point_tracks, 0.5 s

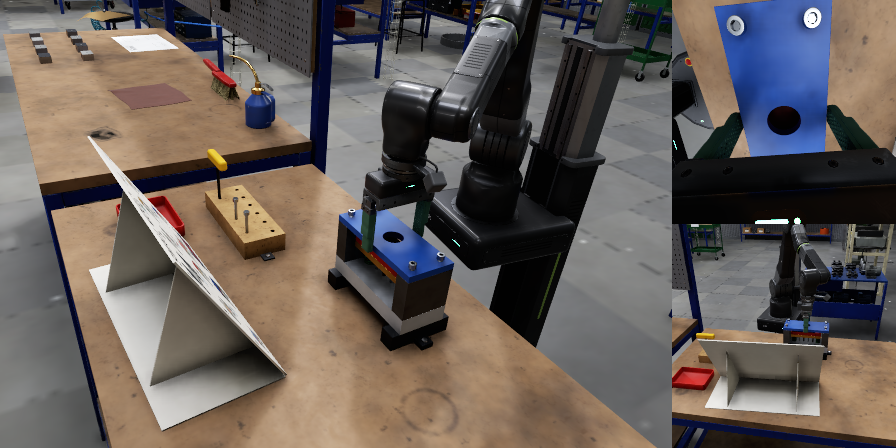R 98 21 908, -6 86 51, -86 21 -46, 95. Base. Camera 624, 6 -86 -51
0: (401.2, 171.3, 0.847)
1: (419.3, 228.1, 0.935)
2: (364.2, 243.4, 0.882)
base: (0.000, 0.000, 0.000)

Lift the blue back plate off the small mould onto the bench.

0: (401.9, 165.0, 0.841)
1: (416.6, 223.6, 0.925)
2: (368.5, 236.7, 0.879)
